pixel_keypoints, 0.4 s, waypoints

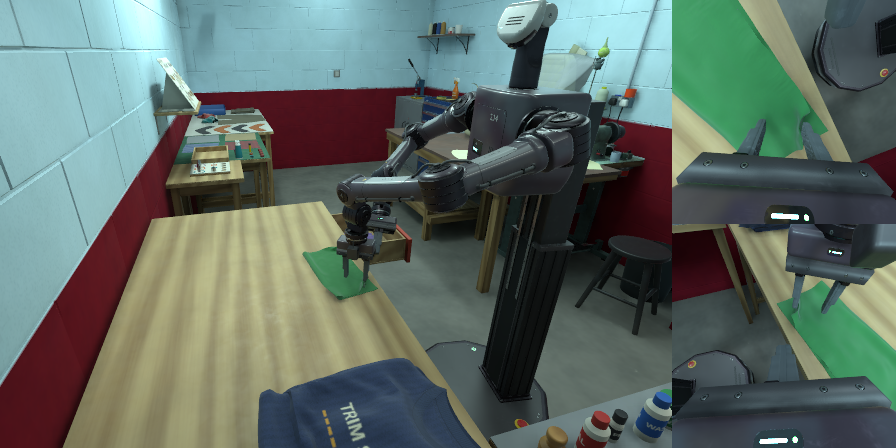R 135 88 1245, -15 91 -38, -99 -15 2, 0. L 61 157 1157, 1 91 42, 95 13 -30, 51. Base. Camera 1463, 0 -91 -42

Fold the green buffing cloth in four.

R543489500542538500536537500 L516526506528580506506575506 B500500500
